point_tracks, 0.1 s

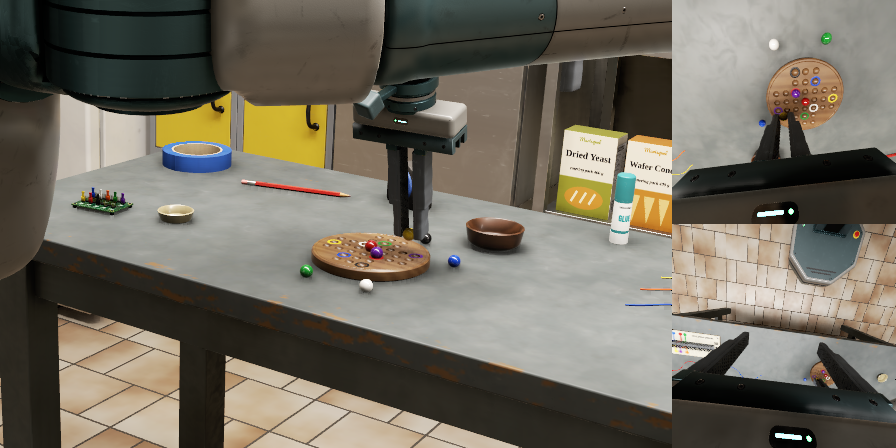R 143 -141 999, -5 95 30, -86 -20 48, 128. L 93 2 1394, 5 88 48, -89 -18 42, 15. Camera 467, 5 -95 -30
0: (508.8, -73.7, 0.963)
1: (575.0, 76.4, 0.963)
2: (421.4, 54.8, 1.034)
10: (408.7, 137.0, 1.336)
11: (397.3, 222.4, 1.401)
12: (423.0, 227.6, 1.386)

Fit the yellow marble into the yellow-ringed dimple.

0: (508.2, -73.9, 0.963)
1: (574.6, 76.1, 0.963)
2: (421.1, 54.7, 1.034)
10: (376.1, 122.6, 1.347)
11: (364.4, 208.7, 1.410)
12: (388.6, 212.3, 1.400)
